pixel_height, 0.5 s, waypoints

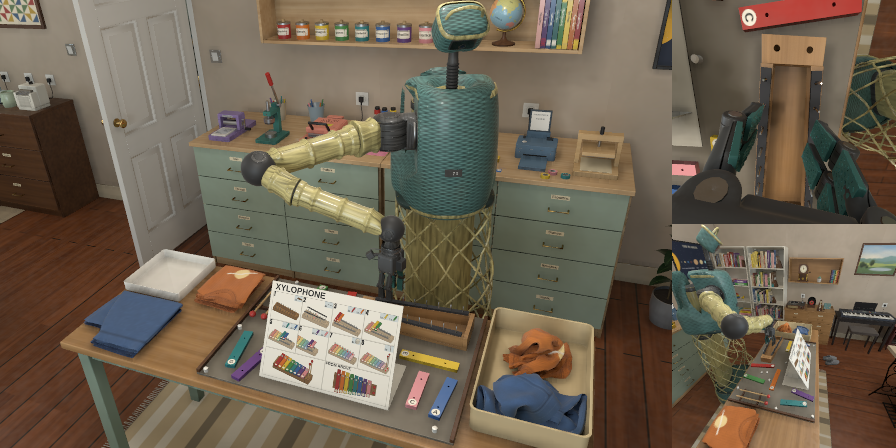R 131 1113 1566, 0 100 0, 59 1 81, 59. Base. Camera 1266, -2 48 88, 100 5 0

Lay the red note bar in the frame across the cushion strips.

R358285166500575500500 B500500500
